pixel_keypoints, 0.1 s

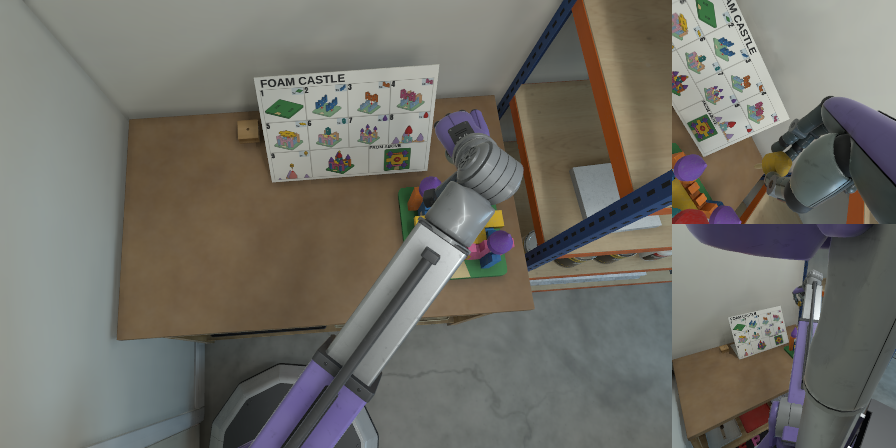R 215 -133 844, 32 14 94, -36 -90 26, 19, tips 15 30 122, 24 65 123, 6 64 123, -8 28 65, -17 31 57. Base. Camera 2004, 0 -28 -96

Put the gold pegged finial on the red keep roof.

R635385521641423520636405516t501511497i499494499m500495498r500500499l501500501 B500500500
